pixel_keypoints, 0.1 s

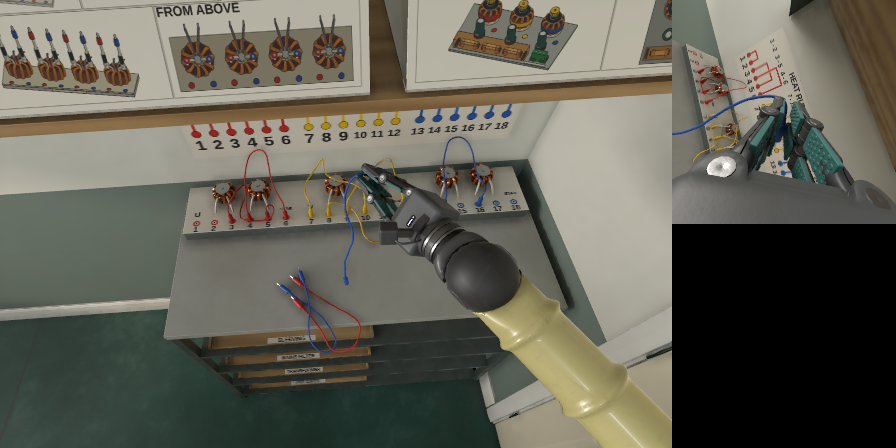R 62 -70 644, -52 -59 63, 47 -80 -36, 11. Base. Camera 965, -3 -54 -84

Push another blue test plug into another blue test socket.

R613523560556469542565449550 B500500500
